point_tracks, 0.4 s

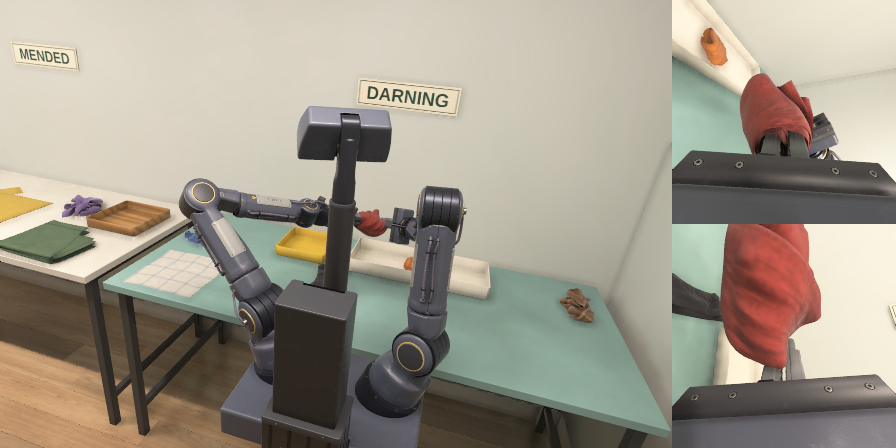R 164 -7 1428, -46 -14 87, 15 -99 -8, 4. L 106 -11 1379, 87 10 47, 38 -75 -54, 7. Base. Camera 861, 8 -92 -40
0: (405.2, 226.2, 1.323)
1: (383.0, 224.4, 1.429)
2: (384.2, 217.4, 1.427)
10: (335.2, 215.7, 1.322)
11: (369.2, 216.5, 1.372)
12: (365.7, 222.7, 1.386)
base: (0.000, 0.000, 0.000)

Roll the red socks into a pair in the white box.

0: (403.1, 221.0, 1.317)
1: (381.0, 219.8, 1.423)
2: (382.3, 212.4, 1.421)
10: (335.1, 215.7, 1.322)
11: (369.2, 216.3, 1.371)
12: (365.6, 222.9, 1.386)
